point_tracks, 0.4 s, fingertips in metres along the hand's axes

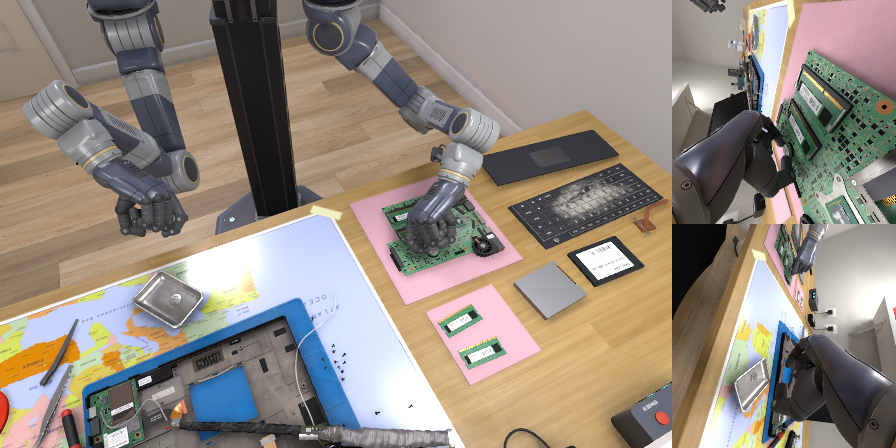R -306 26 696, -2 95 30, 100 3 -2, 14, tips 17 26 106, 17 68 108, 6 43 74, -10 40 66, -22 39 59. L 189 55 794, 23 94 24, 94 -28 21, 7, tips 18 -31 107, 18 -62 108, 6 -45 63, -10 -43 57, -22 -42 52. Camera 678, 0 -61 -79
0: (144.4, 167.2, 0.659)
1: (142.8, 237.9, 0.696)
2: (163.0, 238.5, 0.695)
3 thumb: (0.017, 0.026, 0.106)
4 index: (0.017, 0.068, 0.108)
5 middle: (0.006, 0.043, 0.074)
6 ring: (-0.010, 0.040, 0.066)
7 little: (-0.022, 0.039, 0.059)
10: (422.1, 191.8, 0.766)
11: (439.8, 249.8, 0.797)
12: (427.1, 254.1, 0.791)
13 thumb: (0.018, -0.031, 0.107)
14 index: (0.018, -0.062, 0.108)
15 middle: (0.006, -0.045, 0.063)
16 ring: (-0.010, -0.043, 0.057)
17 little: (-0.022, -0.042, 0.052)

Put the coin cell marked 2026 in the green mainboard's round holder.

0: (144.3, 167.1, 0.659)
1: (142.7, 237.9, 0.696)
2: (163.1, 238.5, 0.695)
4 index: (0.017, 0.067, 0.108)
10: (421.4, 193.8, 0.771)
11: (437.3, 252.0, 0.802)
12: (428.1, 255.1, 0.797)
13 thumb: (0.018, -0.034, 0.104)
14 index: (0.019, -0.056, 0.106)
15 middle: (0.006, -0.045, 0.064)
16 ring: (-0.011, -0.042, 0.056)
17 little: (-0.022, -0.041, 0.051)
